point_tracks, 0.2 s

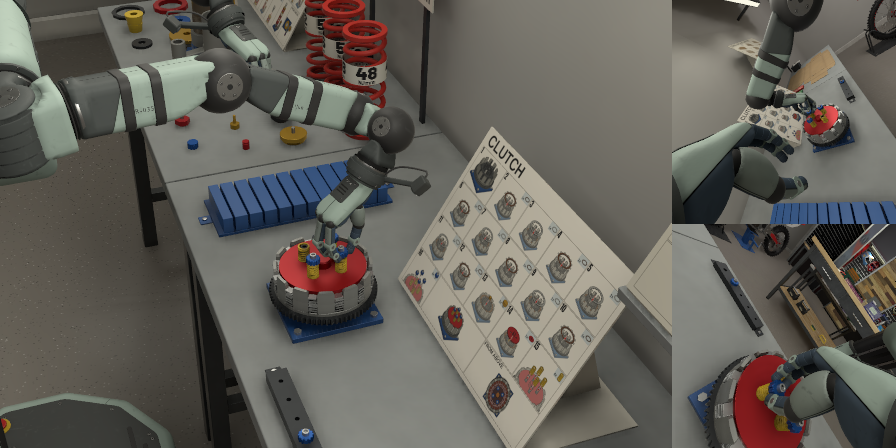R 10 41 1583, 2 82 57, -85 31 -42, 14, tips 13 27 104, 21 53 105, 4 54 105, -8 36 47. L -146 -214 1718, 5 94 34, -76 -19 63, 29, tips 13 -18 105, 20 -60 105, 5 -60 106, -8 -34 55. Base. Camera 1054, -1 -82 -57
0: (339.8, 183.8, 1.515)
1: (350.7, 245.9, 1.590)
2: (331.8, 253.1, 1.576)
3: (0.013, 0.027, 0.104)
4: (0.021, 0.053, 0.105)
5: (0.004, 0.054, 0.105)
6: (-0.008, 0.036, 0.047)
10: (241.9, 22.3, 1.678)
11: (237.3, 93.0, 1.733)
12: (258.0, 96.2, 1.702)
13: (0.013, -0.018, 0.105)
14: (0.020, -0.060, 0.105)
15: (0.005, -0.060, 0.106)
16: (-0.008, -0.034, 0.055)
base: (0.000, 0.000, 0.000)

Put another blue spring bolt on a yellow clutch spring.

0: (340.4, 185.5, 1.514)
1: (347.8, 250.8, 1.583)
2: (334.5, 251.7, 1.582)
3: (0.014, 0.036, 0.101)
4: (0.019, 0.047, 0.103)
5: (0.004, 0.049, 0.103)
10: (242.4, 22.8, 1.677)
11: (237.8, 93.5, 1.733)
12: (258.4, 96.7, 1.702)
